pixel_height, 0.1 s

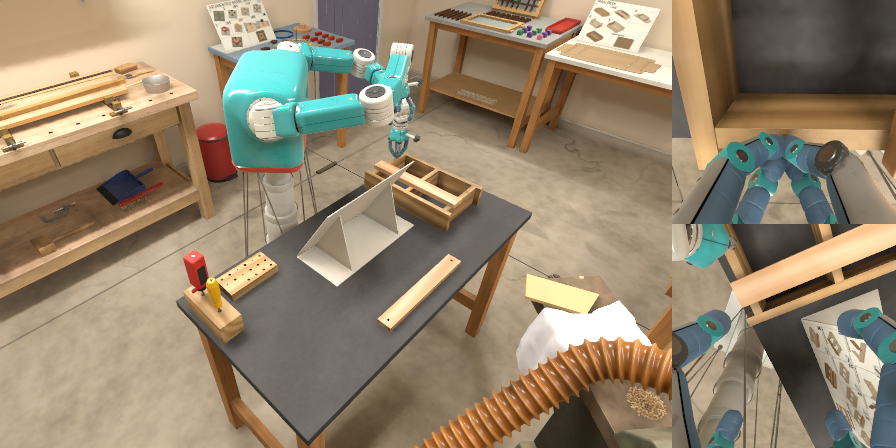R 215 685 1405, 0 100 0, -36 0 -93, 92, tips 0 -53 123, 53 0 123, 0 53 123, -53 0 123. L 263 931 1547, 2 100 0, 2 0 -100, 0, tips 0 5 124, 6 0 124, 0 -4 122, -6 0 124. Base. Camera 1033, 0 65 76, 100 -1 0

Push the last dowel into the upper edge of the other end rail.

R395114347500500500499t500500500i500500500m500500500r500500500 L395156084501500501500t500492496i488500493m500509496r511500494 B500500500
